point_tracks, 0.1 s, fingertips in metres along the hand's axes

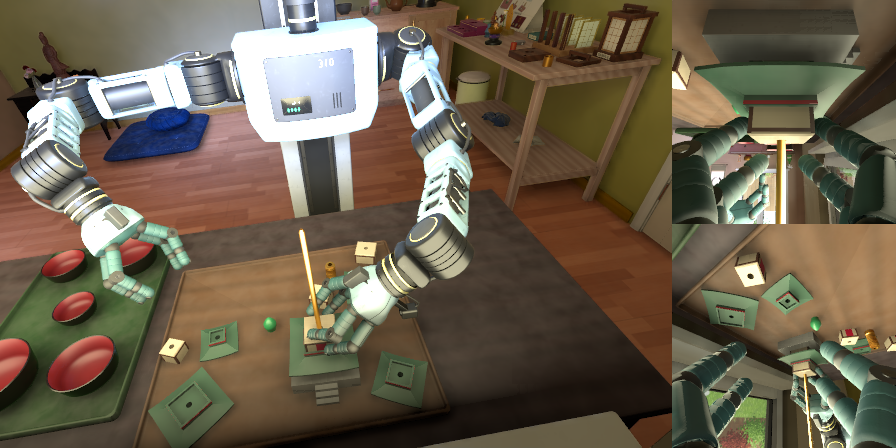R -284 85 576, 62 75 24, 44 -59 68, 62, tips 18 -40 131, 19 39 131, -19 37 131, -19 -37 131. L -21 159 553, -72 59 38, 8 61 -79, 51, tips 18 32 131, 19 -36 131, -19 -22 130, -19 21 129. Base. Camera 567, -8 -78 -62
0: (103.0, 220.0, 0.547)
1: (139.8, 293.4, 0.548)
2: (179.2, 258.6, 0.604)
3 thumb: (0.018, -0.040, 0.131)
4 index: (0.019, 0.039, 0.131)
5 middle: (-0.019, 0.037, 0.131)
6 ring: (-0.019, -0.037, 0.131)
10: (380.1, 284.8, 0.508)
11: (322.6, 344.8, 0.525)
12: (320.3, 306.5, 0.582)
13 thumb: (0.018, 0.032, 0.131)
14 index: (0.019, -0.036, 0.131)
15 middle: (-0.019, -0.022, 0.130)
16 ring: (-0.019, 0.021, 0.129)
base: (0.000, 0.000, 0.000)

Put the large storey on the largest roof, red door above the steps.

0: (102.9, 220.0, 0.547)
1: (139.1, 294.0, 0.547)
2: (179.6, 258.1, 0.605)
4 index: (0.019, 0.041, 0.131)
5 middle: (-0.019, 0.041, 0.131)
6 ring: (-0.019, -0.040, 0.131)
10: (386.2, 278.6, 0.500)
11: (327.9, 344.5, 0.511)
12: (324.4, 297.8, 0.580)
13 thumb: (0.018, 0.039, 0.131)
14 index: (0.019, -0.043, 0.131)
15 middle: (-0.019, -0.038, 0.131)
16 ring: (-0.019, 0.037, 0.131)
